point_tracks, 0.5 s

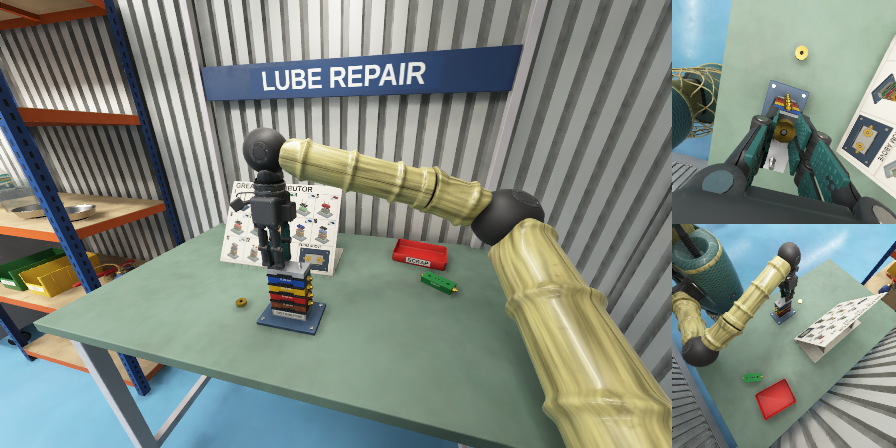R -137 74 520, -1 93 37, 21 -36 91, 23. Base. Camera 435, 0 -93 -38
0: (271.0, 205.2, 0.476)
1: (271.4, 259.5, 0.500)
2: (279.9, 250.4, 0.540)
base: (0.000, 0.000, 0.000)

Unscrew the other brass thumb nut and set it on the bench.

0: (272.0, 204.1, 0.478)
1: (271.3, 259.4, 0.498)
2: (282.8, 248.5, 0.546)
base: (0.000, 0.000, -0.001)
